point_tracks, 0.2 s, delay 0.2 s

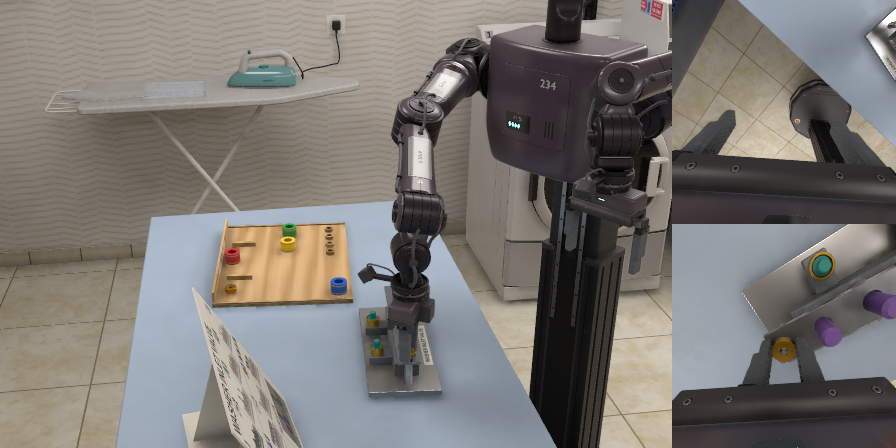R 136 239 1668, 2 91 42, 38 -39 84, 27. L 443 50 1470, 2 91 42, -67 -30 68, 110. Base. Camera 1861, -2 -91 -42
0: (408.4, 294.1, 1.618)
1: (403.2, 356.1, 1.649)
2: (410.9, 343.4, 1.688)
10: (609.0, 186.1, 1.420)
11: (567.8, 240.7, 1.514)
12: (636.2, 265.9, 1.426)
base: (0.000, 0.000, 0.000)

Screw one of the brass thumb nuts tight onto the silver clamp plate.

0: (409.1, 294.2, 1.618)
1: (399.1, 351.7, 1.663)
2: (416.7, 348.1, 1.673)
10: (609.2, 186.2, 1.420)
11: (568.1, 240.8, 1.514)
12: (636.5, 265.9, 1.425)
